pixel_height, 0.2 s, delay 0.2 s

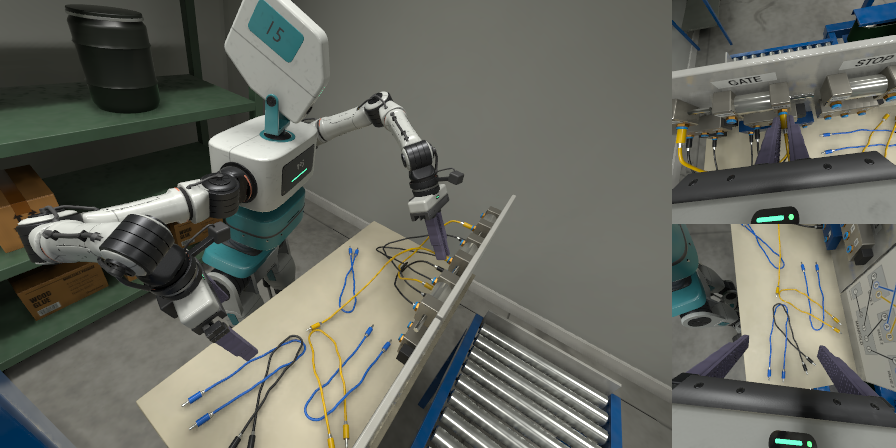R -122 513 351, 33 91 24, 59 0 -81, 128. L 345 489 592, 44 83 -34, -61 0 -79, 13. Base. Camera 764, 8 59 80, 99 -14 0

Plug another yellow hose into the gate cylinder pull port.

R232322251 L441252276499500499516
